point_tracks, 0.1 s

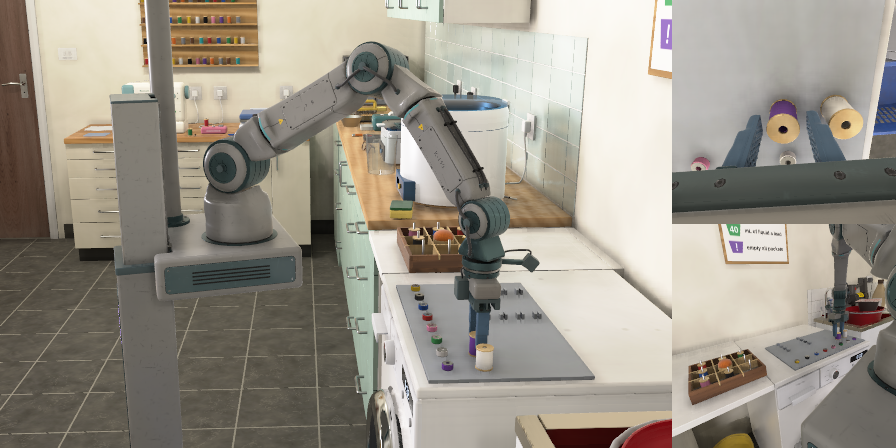R 259 206 1432, 0 96 27, 4 27 -96, 44. Base. Camera 624, 0 -96 -27
0: (480.3, 273.4, 1.400)
1: (473.4, 328.7, 1.463)
2: (481.0, 342.8, 1.401)
base: (0.000, 0.000, 0.000)

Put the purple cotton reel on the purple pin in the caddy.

0: (480.2, 273.2, 1.401)
1: (475.7, 332.8, 1.444)
2: (478.5, 338.1, 1.421)
